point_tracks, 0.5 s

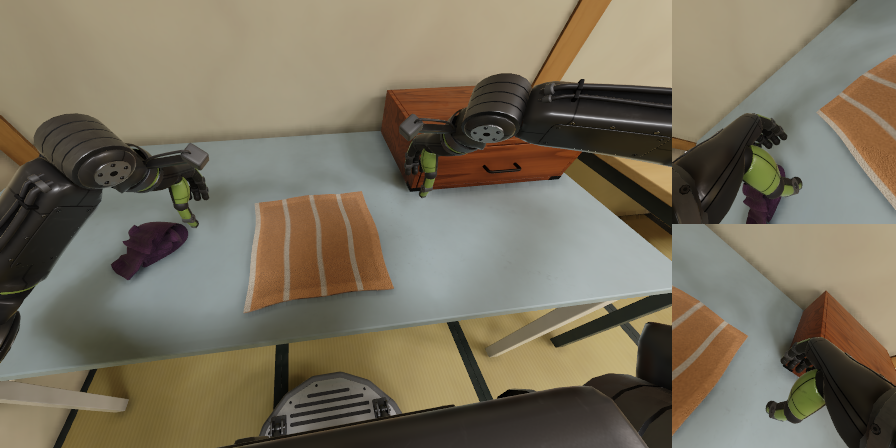R 177 -96 524, 0 66 75, -13 -75 65, 61, tips 15 9 124, 21 85 125, 4 85 125, -12 85 121, -27 87 110. L -284 -34 491, -1 66 76, 14 75 -65, 62, tips 15 -9 124, 21 -85 125, 4 -85 125, -13 -85 122, -28 -88 109. Base. Head -8 49. Camera 465, 0 -65 -76
0: (432.9, 126.5, 0.434)
1: (422.8, 191.5, 0.498)
2: (409.7, 168.1, 0.551)
3: (0.015, 0.009, 0.124)
4: (0.021, 0.085, 0.125)
5: (0.004, 0.085, 0.125)
6: (-0.012, 0.085, 0.121)
7: (-0.027, 0.087, 0.110)
10: (166.0, 155.9, 0.401)
11: (191.7, 221.4, 0.465)
12: (200.9, 193.3, 0.518)
13: (0.015, -0.009, 0.124)
14: (0.021, -0.085, 0.125)
15: (0.004, -0.085, 0.125)
16: (-0.013, -0.085, 0.122)
17: (-0.028, -0.088, 0.109)
base: (0.000, 0.000, 0.000)
head: (-0.140, 0.856)

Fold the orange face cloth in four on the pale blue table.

0: (385.6, 167.7, 0.463)
1: (382.0, 224.1, 0.526)
2: (373.0, 199.0, 0.579)
3: (0.015, 0.008, 0.124)
5: (0.005, 0.086, 0.125)
6: (-0.013, 0.085, 0.122)
10: (221.0, 186.1, 0.433)
11: (238.6, 243.5, 0.497)
12: (242.5, 214.9, 0.550)
13: (0.015, -0.008, 0.124)
16: (-0.012, -0.085, 0.121)
